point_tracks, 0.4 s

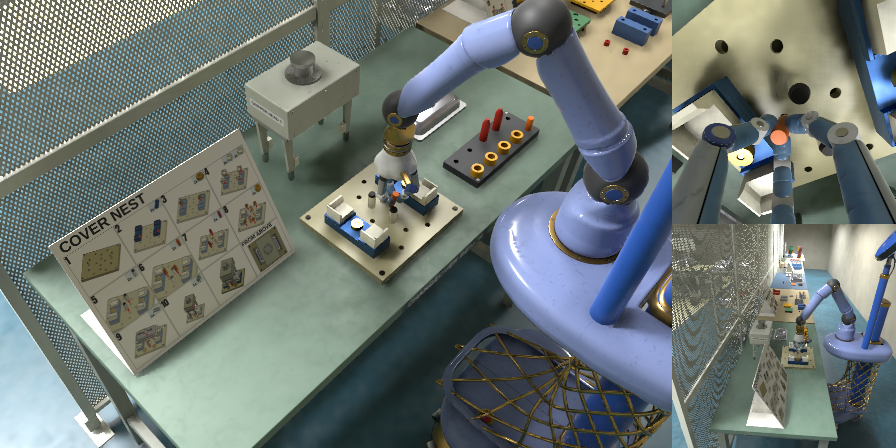R 128 -63 1487, 0 64 76, -97 -18 15, 9, tips 0 -16 147, 12 3 144, -9 3 143. Base. Camera 1146, 0 -65 -76
0: (395.3, 156.6, 1.395)
1: (398.1, 196.2, 1.485)
2: (385.4, 194.0, 1.489)
3: (0.000, -0.016, 0.147)
4: (0.012, 0.003, 0.144)
5: (-0.009, 0.003, 0.143)
base: (0.000, 0.000, 0.000)

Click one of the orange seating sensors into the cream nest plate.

0: (394.7, 156.8, 1.397)
1: (397.9, 196.3, 1.486)
2: (384.7, 194.1, 1.491)
3: (0.000, 0.008, 0.134)
4: (-0.013, -0.008, 0.128)
5: (0.014, -0.009, 0.128)
